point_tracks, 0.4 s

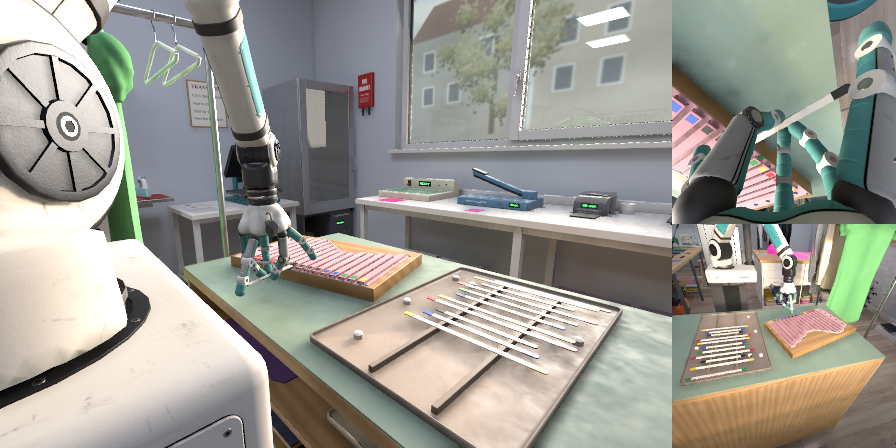R -141 102 703, 4 97 24, -83 -10 56, 10, tips 0 -12 147, 106 -34 135, 8 11 147, -8 11 147, -105 -34 135. Base. Camera 299, -2 -98 -21
0: (263.4, 216.0, 0.675)
1: (273.8, 272.5, 0.695)
2: (263.7, 269.9, 0.711)
3: (0.000, -0.012, 0.147)
4: (0.106, -0.034, 0.135)
5: (0.008, 0.011, 0.147)
6: (-0.008, 0.011, 0.147)
7: (-0.105, -0.034, 0.135)
base: (0.000, 0.000, 0.000)

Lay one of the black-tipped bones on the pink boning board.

0: (265.3, 222.4, 0.681)
1: (272.8, 278.1, 0.702)
2: (266.1, 276.3, 0.713)
3: (0.000, -0.010, 0.146)
5: (0.007, 0.009, 0.146)
6: (-0.006, 0.009, 0.146)
